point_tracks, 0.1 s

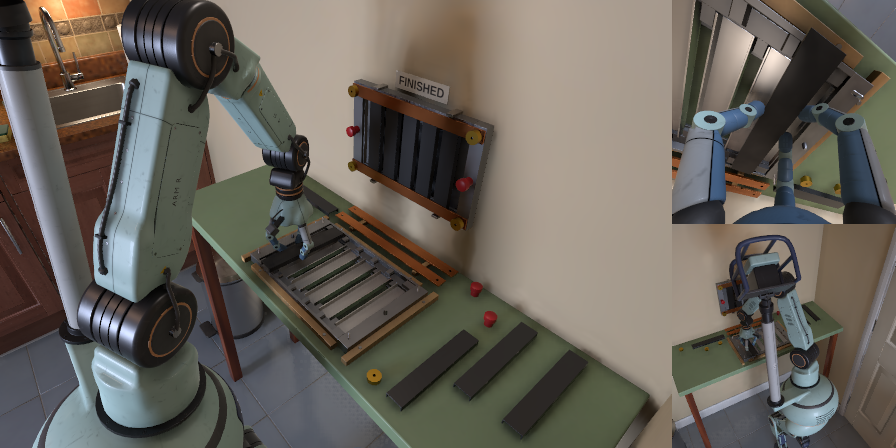R -98 54 1000, 1 80 60, -63 -46 62, 40, tips 0 -33 147, 21 15 145, -21 14 146. Base. Camera 677, -2 -80 -59
0: (289.9, 203.8, 0.928)
1: (301.1, 252.1, 0.981)
2: (286.6, 239.6, 1.019)
3: (0.000, -0.033, 0.147)
4: (0.021, 0.015, 0.145)
5: (-0.021, 0.014, 0.146)
base: (0.000, 0.000, 0.000)

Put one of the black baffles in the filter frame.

0: (289.6, 204.3, 0.930)
1: (299.2, 250.9, 0.987)
2: (288.2, 241.5, 1.016)
3: (0.000, -0.025, 0.144)
4: (0.017, 0.010, 0.143)
5: (-0.017, 0.009, 0.144)
